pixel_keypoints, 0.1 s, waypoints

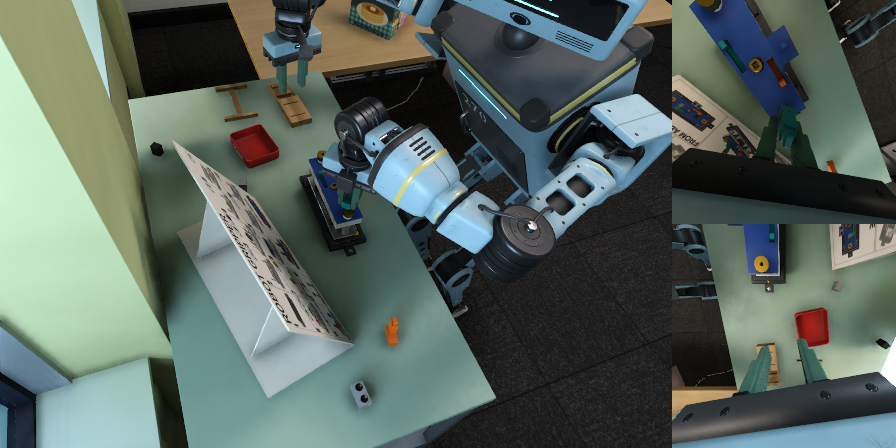R -96 -308 1010, -9 58 81, -83 40 -38, 37. L 25 -49 943, -9 57 81, 91 38 -18, 17. Base. Camera 874, 9 -58 -81

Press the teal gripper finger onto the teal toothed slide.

R456215500 L512389516512454514500444515 B500500500
